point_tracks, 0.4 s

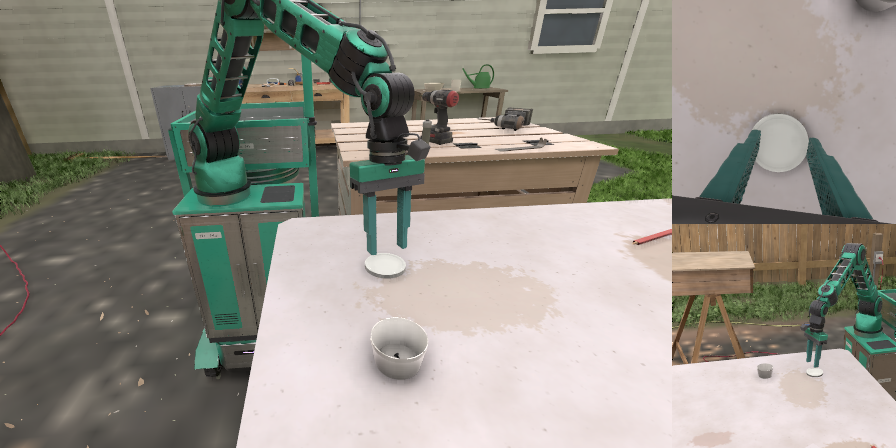R 100 40 672, 5 93 37, -94 17 -29, 55. Camera 395, -3 -90 -44
0: (386.1, 183.9, 0.627)
1: (402.7, 239.6, 0.682)
2: (368.7, 246.8, 0.661)

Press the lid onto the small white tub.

0: (385.3, 192.6, 0.649)
1: (409.8, 244.5, 0.709)
2: (359.1, 255.1, 0.675)
